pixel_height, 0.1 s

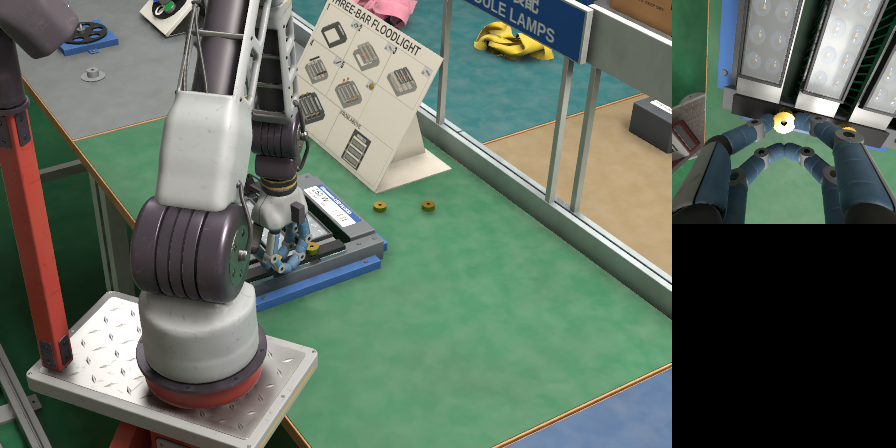R -92 1052 1440, 0 100 0, 69 0 73, 17, tips 18 -16 146, 18 17 146, -18 5 142, -18 -6 142. Base. Camera 1128, 0 56 83, 100 0 0

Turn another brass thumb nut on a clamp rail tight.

R276262075500563499485t500517493i500476489m500487494r500512493 B500500500
